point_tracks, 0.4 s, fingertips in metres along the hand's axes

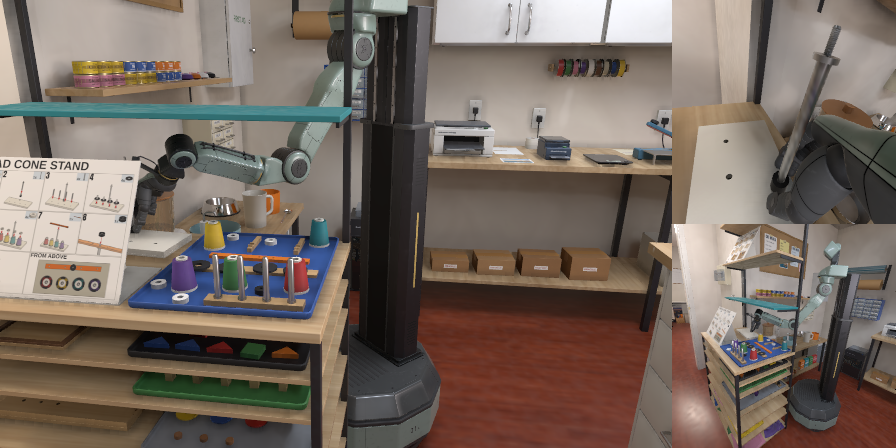R -549 0 1380, -31 95 8, -58 -25 77, 34, tips 20 30 149, 31 83 150, 9 83 150, -13 48 79. Base. Camera 1327, 0 -95 -31
0: (145.9, 180.9, 1.371)
1: (136.4, 225.4, 1.359)
2: (131.0, 220.5, 1.401)
3 thumb: (0.020, 0.030, 0.149)
4 index: (0.031, 0.083, 0.150)
5 middle: (0.009, 0.083, 0.150)
6 ring: (-0.013, 0.048, 0.079)
base: (0.000, 0.000, 0.000)

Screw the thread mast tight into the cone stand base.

0: (141.9, 179.8, 1.387)
1: (141.3, 224.4, 1.371)
2: (126.3, 221.6, 1.393)
5 middle: (0.008, 0.085, 0.150)
6 ring: (-0.013, 0.048, 0.080)
